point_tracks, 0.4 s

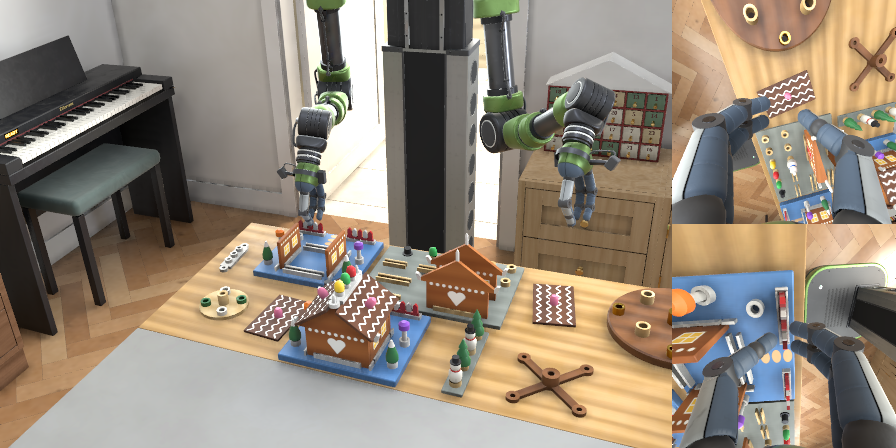R -59 -18 1896, 8 86 50, 37 -50 79, 13, tips 0 -16 145, 12 14 146, -12 14 146. L 488 -16 1529, 11 95 29, -66 29 -70, 30, tips 0 24 145, 12 -23 146, -12 -24 147. Base. Camera 951, -7 -88 -48
0: (306.8, 173.3, 1.836)
1: (309.0, 219.1, 1.883)
2: (314.2, 212.6, 1.909)
3: (0.000, -0.016, 0.145)
4: (0.012, 0.014, 0.146)
5: (-0.012, 0.014, 0.146)
10: (574.3, 157.3, 1.495)
11: (570.0, 218.5, 1.512)
12: (580.8, 211.6, 1.547)
13: (0.000, 0.024, 0.145)
14: (0.012, -0.023, 0.146)
15: (-0.012, -0.024, 0.147)
base: (0.000, 0.000, 0.000)

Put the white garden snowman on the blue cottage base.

0: (339.7, 166.3, 1.767)
1: (341.3, 215.8, 1.807)
2: (345.0, 206.2, 1.847)
3: (0.000, -0.022, 0.145)
4: (0.012, 0.022, 0.146)
5: (-0.012, 0.022, 0.146)
10: (574.4, 157.4, 1.495)
11: (570.0, 218.6, 1.512)
12: (580.8, 211.7, 1.547)
14: (0.012, -0.022, 0.146)
